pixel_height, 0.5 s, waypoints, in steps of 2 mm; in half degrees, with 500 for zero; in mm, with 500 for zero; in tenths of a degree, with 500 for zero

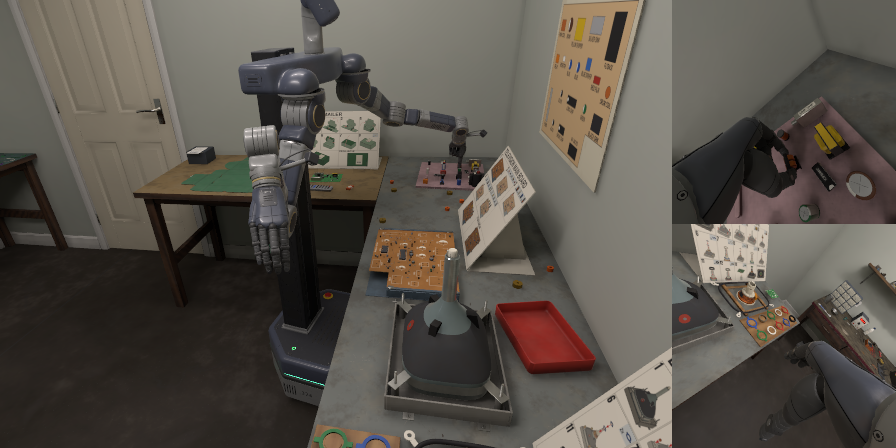R -139 433 725, 0 100 0, 15 0 -99, 96, tips 15 -12 123, 21 106 124, 4 106 125, -13 107 122, -28 104 102. L 561 656 1848, 0 100 1, -26 1 -97, 11, tips 15 -28 124, 15 -64 125, 7 -45 63, -10 -42 57, -22 -41 51. Base. Camera 1443, -3 46 89, 100 6 0

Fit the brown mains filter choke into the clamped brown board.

R281251505 L459157405500500500489t501487496i502513496m500500499r499499499l500500500 B500500500
